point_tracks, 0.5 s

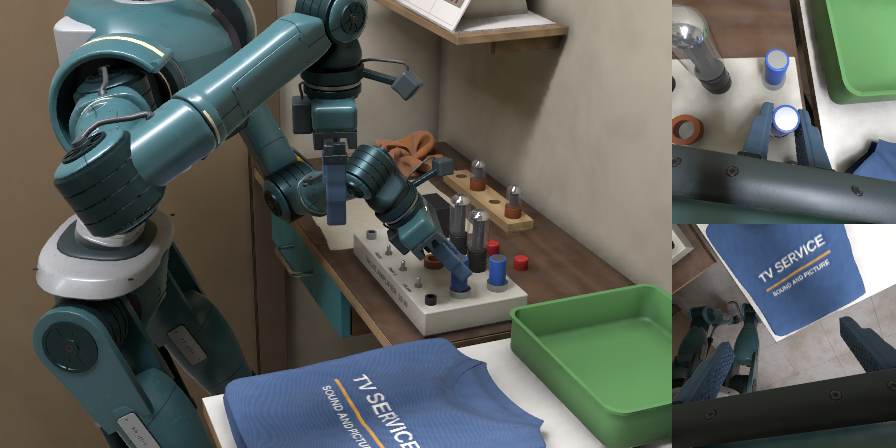R -2 -36 1174, 1 91 42, 5 42 -91, 110. L 183 63 1509, 68 65 34, 5 42 -91, 23. Base. Camera 1567, -1 -91 -41
0: (331.6, 91.3, 1.124)
1: (330.1, 170.9, 1.233)
2: (335.8, 215.0, 1.115)
10: (406.1, 212.1, 1.468)
11: (461.5, 272.4, 1.489)
12: (456.9, 258.9, 1.528)
base: (0.000, 0.000, 0.000)

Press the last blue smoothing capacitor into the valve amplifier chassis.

0: (331.5, 91.5, 1.124)
1: (330.1, 171.1, 1.234)
2: (335.8, 215.2, 1.116)
10: (406.4, 216.6, 1.471)
11: (460.5, 272.9, 1.503)
12: (458.4, 266.7, 1.521)
